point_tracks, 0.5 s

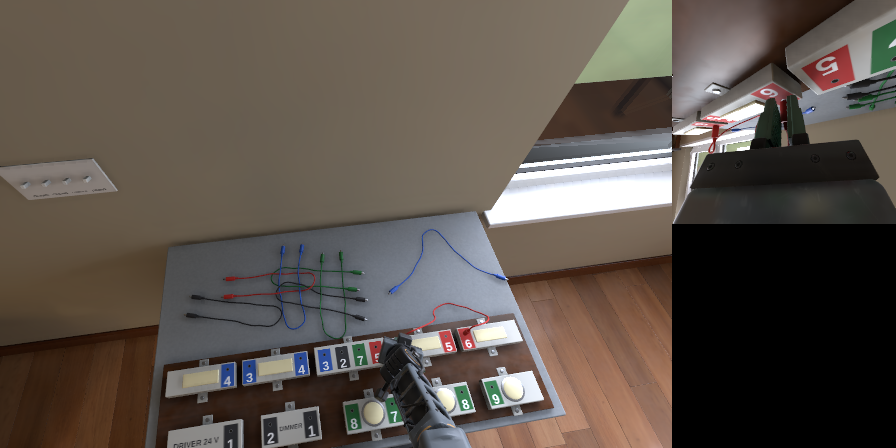R 164 319 935, 14 8 99, -95 -27 15, 11. Base. Camera 1003, 2 -55 -84
0: (400.0, 359.6, 0.817)
1: (404.0, 347.9, 0.933)
2: (392.2, 343.9, 0.937)
base: (0.000, 0.000, 0.000)

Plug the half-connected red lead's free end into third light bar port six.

0: (396.8, 359.8, 0.827)
1: (400.4, 348.7, 0.943)
2: (393.0, 345.6, 0.947)
